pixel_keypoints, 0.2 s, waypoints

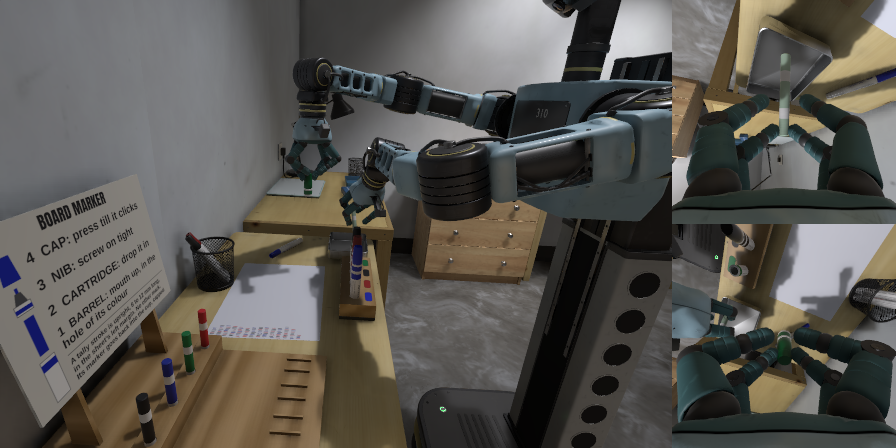R -58 -110 812, -5 94 34, -92 9 -37, 16, tips 19 -16 109, 19 16 109, -19 15 130, -19 -14 129. L 53 -23 932, -26 58 77, -93 7 -36, 30, tips 19 23 131, 19 -23 131, -19 -12 129, -19 12 128. Base. Camera 415, 4 -94 -34

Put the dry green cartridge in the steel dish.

R476349500484428501466429498t500500500i500500500m500485493r500514494 L531443510511488513525487507i500500501m500505498r500495498 B500500500
